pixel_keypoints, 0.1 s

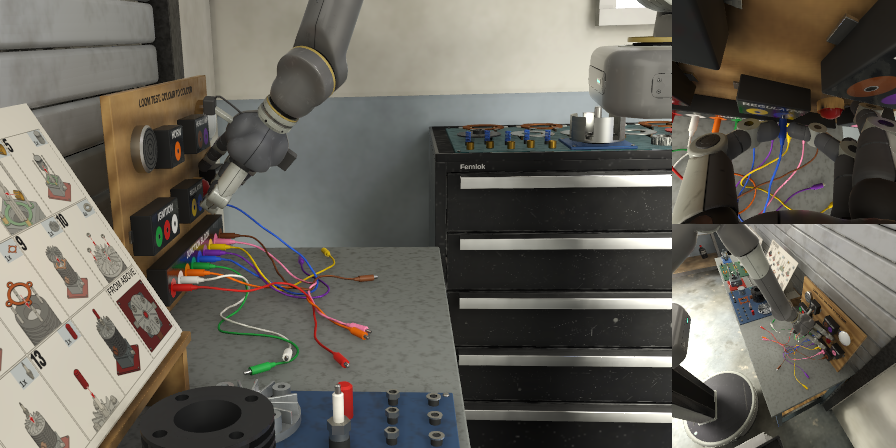R -205 -42 1238, -61 66 43, 6 -51 86, 8, tips 0 -18 159, 30 96 176, 0 14 162, -30 99 175. Base. Camera 411, -3 -97 -24

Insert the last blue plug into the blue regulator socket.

R416383499373468496377453502t500497499i500517490m500504499r500519488
